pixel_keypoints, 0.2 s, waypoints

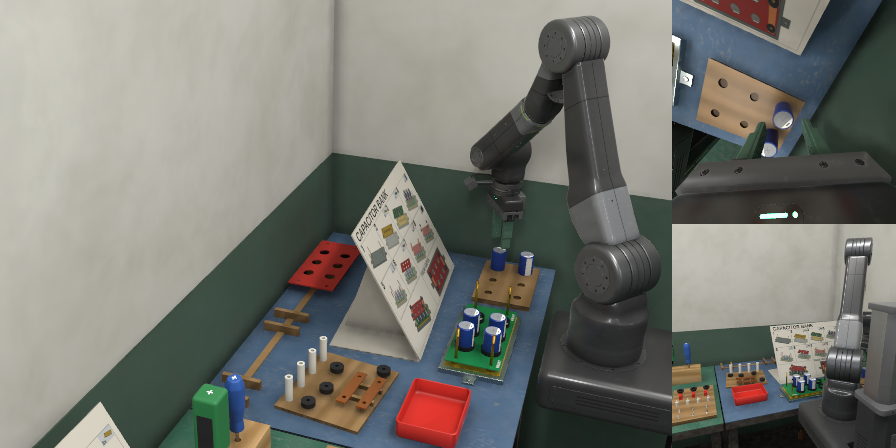R 393 33 2007, -1 90 43, -18 -43 89, 50. Base. Camera 1766, 2 -90 -43

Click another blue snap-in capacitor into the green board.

R668451499 B500500500
